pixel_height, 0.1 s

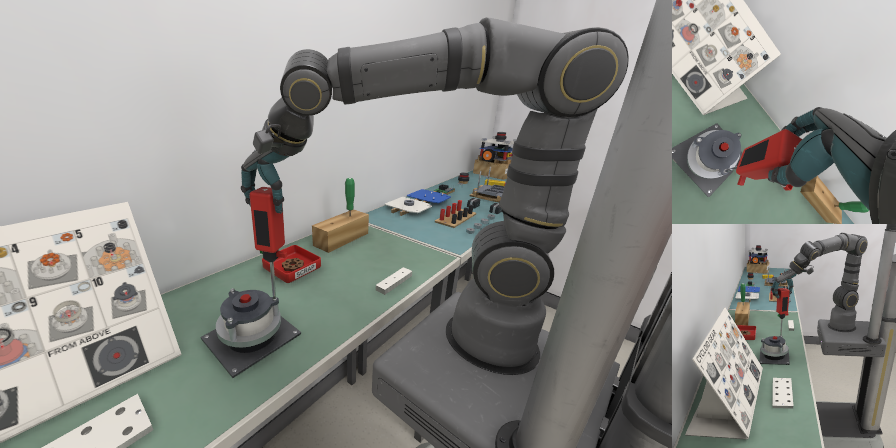R -125 180 505, 1 100 2, -78 0 62, 36, tips 4 14 103, 18 60 105, 4 65 105. Base. Camera 453, -1 39 92, 100 1 0

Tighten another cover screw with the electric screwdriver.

R263201279500480500486t520527493i498488497m498488497 B500500500
